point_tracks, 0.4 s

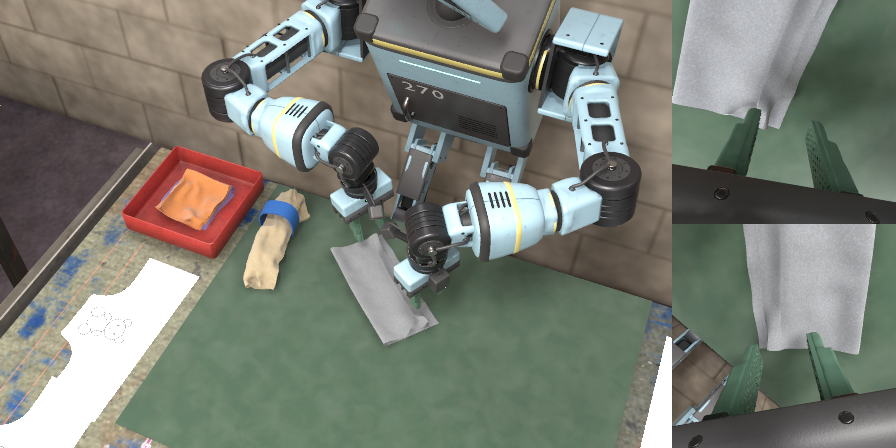R 65 9 1629, 16 65 75, -83 50 -25, 40. L 166 129 1522, 8 57 82, 82 -50 27, 41. Base. Camera 2158, -3 -66 -75
0: (359.6, 185.9, 1.540)
1: (380.7, 219.7, 1.637)
2: (355.5, 235.1, 1.622)
10: (426.0, 258.3, 1.424)
11: (438.8, 284.6, 1.530)
12: (412.3, 302.1, 1.514)
base: (0.000, 0.000, 0.000)

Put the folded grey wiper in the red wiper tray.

0: (351.5, 194.9, 1.522)
1: (371.1, 225.8, 1.625)
2: (348.8, 246.7, 1.599)
10: (430.8, 249.3, 1.433)
11: (437.7, 274.1, 1.543)
12: (416.9, 295.7, 1.519)
